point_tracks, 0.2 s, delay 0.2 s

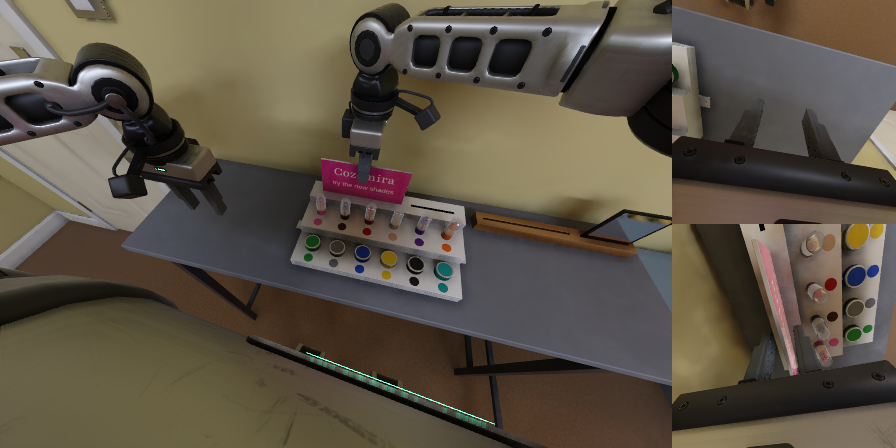R 57 -106 447, 1 57 82, -24 80 -56, 24. L -243 -36 419, 0 57 82, -97 -20 13, 48. Base. Head 18 55. Camera 444, 0 -57 -82
0: (371.1, 110.7, 0.349)
1: (365.3, 162.7, 0.459)
2: (361.6, 177.4, 0.435)
10: (164.9, 149.8, 0.320)
11: (188.9, 200.4, 0.423)
12: (221.2, 207.1, 0.414)
base: (0.000, 0.000, 0.000)
head: (0.313, 0.962)

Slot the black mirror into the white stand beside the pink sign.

0: (375.2, 94.8, 0.329)
1: (368.2, 153.2, 0.440)
2: (364.5, 168.0, 0.415)
head: (0.310, 0.959)
